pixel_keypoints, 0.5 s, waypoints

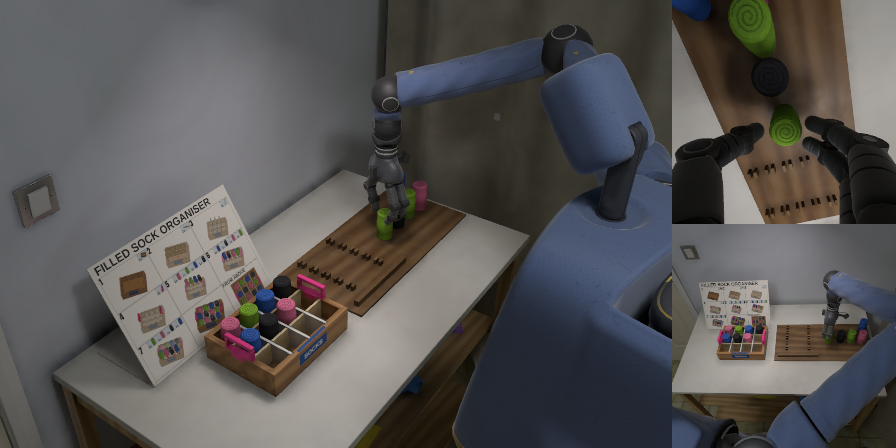R 134 -37 1984, 1 83 55, 58 45 -68, 51, tips 0 -38 176, 15 36 178, -15 36 178. Base. Camera 1960, 0 -83 -56

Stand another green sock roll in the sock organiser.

R548425502541474499553487505t500510500i500495500m500490500
